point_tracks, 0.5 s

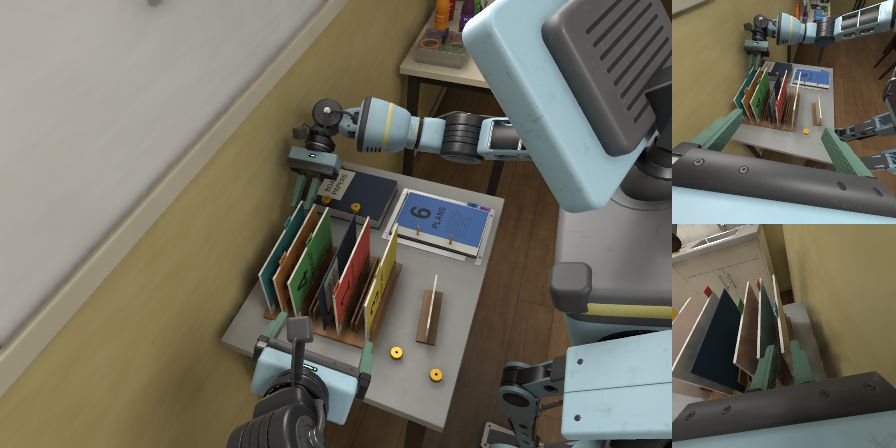R -76 -44 1044, -28 95 -15, -93 -23 28, 20. L -17 151 625, 18 -28 94, 95 31 -9, 110. Base. Camera 900, -6 -66 -75
0: (316.1, 152.9, 1.062)
1: (309.2, 205.0, 1.038)
2: (292.8, 201.2, 1.050)
10: (300.0, 391.8, 0.512)
11: (368.7, 352.4, 0.620)
12: (276.3, 320.3, 0.631)
base: (0.000, 0.000, 0.000)

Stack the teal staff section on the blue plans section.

0: (315.1, 156.3, 1.061)
1: (303.9, 207.5, 1.040)
2: (295.7, 205.6, 1.046)
10: (300.1, 391.6, 0.512)
11: (368.8, 352.3, 0.620)
12: (276.4, 320.1, 0.631)
